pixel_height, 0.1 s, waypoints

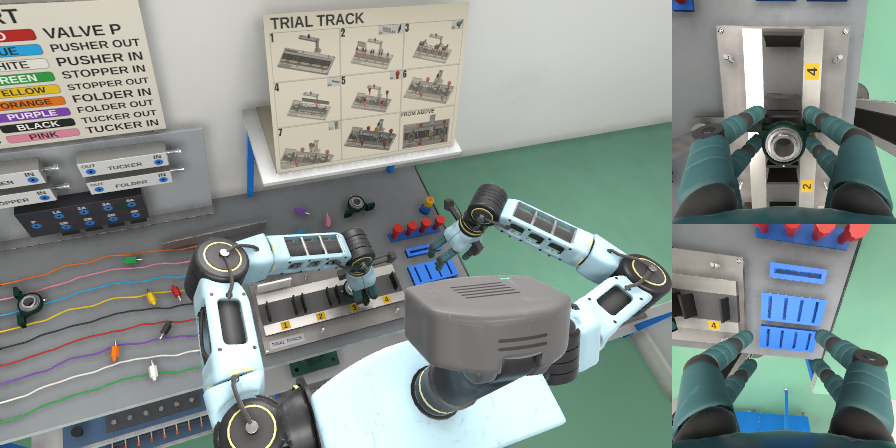R 431 960 536, 0 100 -1, 90 0 43, 63, tips 18 -40 131, 19 40 131, -19 40 131, -19 -40 131. L 223 1041 477, 24 97 8, 31 0 -95, 39, tips 19 28 131, 19 -28 131, -19 -30 132, -19 30 132. Base. Camera 1107, 13 84 52, 99 -15 0

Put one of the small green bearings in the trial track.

R448254148500501499501t500500500i500500500m500500500r500500500 L358287049500500500499t500500500i500500500m500541482r500459482 B500500500
